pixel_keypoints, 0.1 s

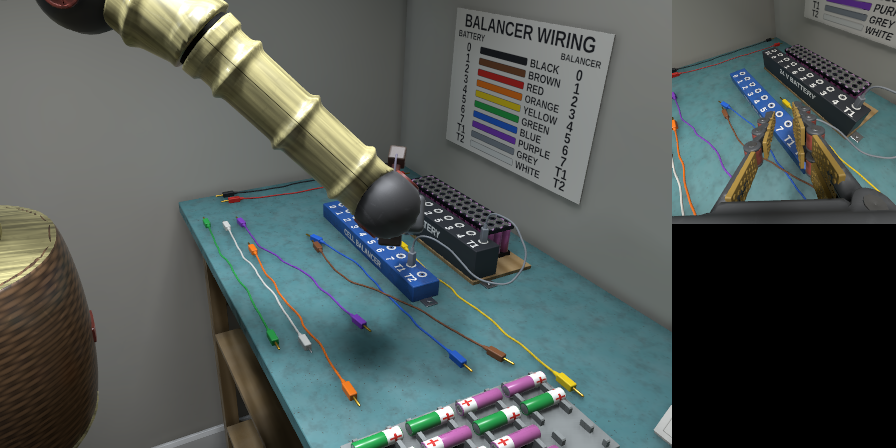R 102 -6 962, 15 6 99, 99 6 -15, 25. Base. Camera 576, 0 -89 -45

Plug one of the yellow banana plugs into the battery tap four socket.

R574459510548486502573483512 B500500500
